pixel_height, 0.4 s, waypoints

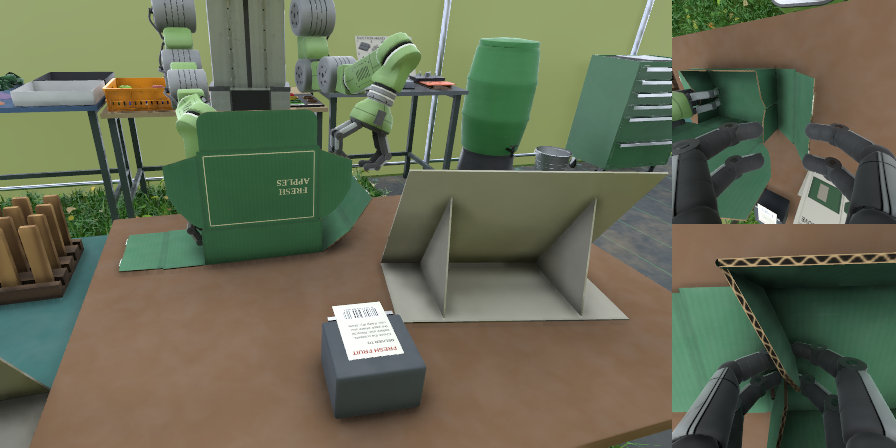R -255 472 831, 0 100 -1, 96 0 27, 0, tips 18 0 142, 18 15 142, -18 6 142, -18 -10 143. L 47 323 929, -36 91 -20, 89 40 21, 41, tips 19 28 130, 18 -29 130, -18 -28 130, -18 28 131. Base. Camera 486, 2 45 89, 100 -3 0

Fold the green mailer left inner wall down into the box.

R215244000501500500500t500506497i500497500m500496498r500504499 L381187101507501517501t500500500i500500500m500500500r500500499 B500500500
